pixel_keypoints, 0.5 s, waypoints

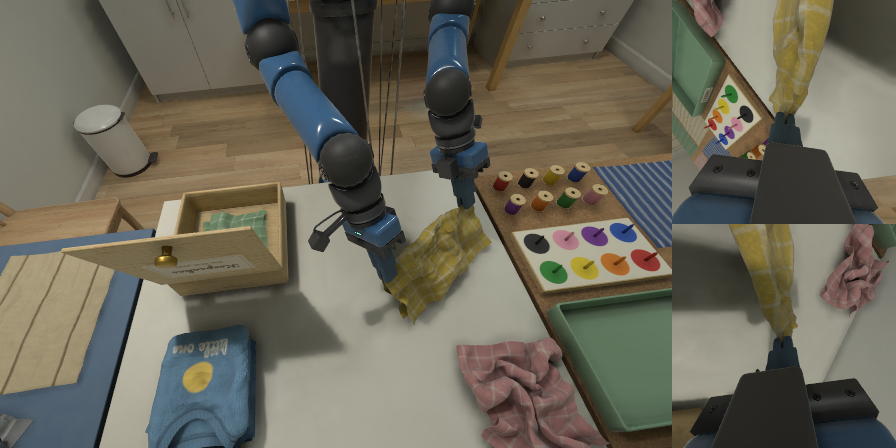R 92 86 555, 35 79 50, 57 25 -78, 2. L 270 -49 644, 35 79 50, -57 -25 79, 2. Base. Camera 609, -4 -58 -81

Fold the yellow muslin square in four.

R499483657517552636522555646 L581392634587460625597463621 B500500500
